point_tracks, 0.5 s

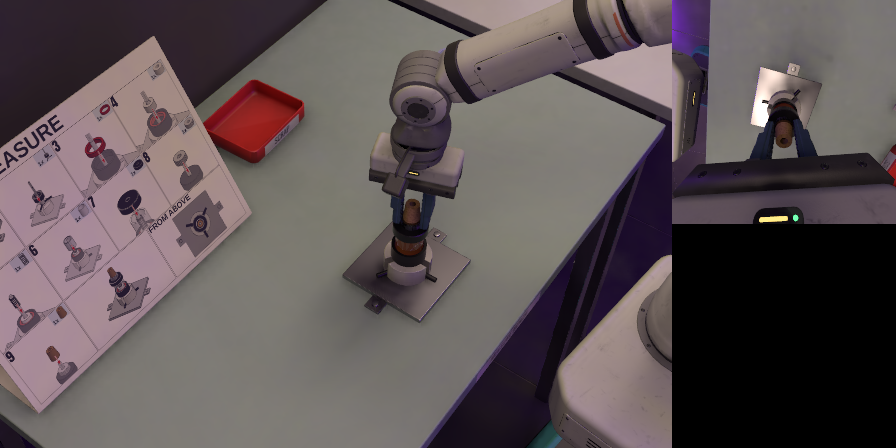R 101 -12 1308, 0 65 76, -96 -22 19, 26. Base. Camera 1108, 0 -65 -76
0: (416.7, 150.7, 1.216)
1: (427.7, 218.2, 1.303)
2: (394.0, 210.5, 1.312)
base: (0.000, 0.000, 0.000)

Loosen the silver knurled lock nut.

0: (416.2, 150.8, 1.217)
1: (418.2, 206.9, 1.317)
2: (403.0, 222.1, 1.299)
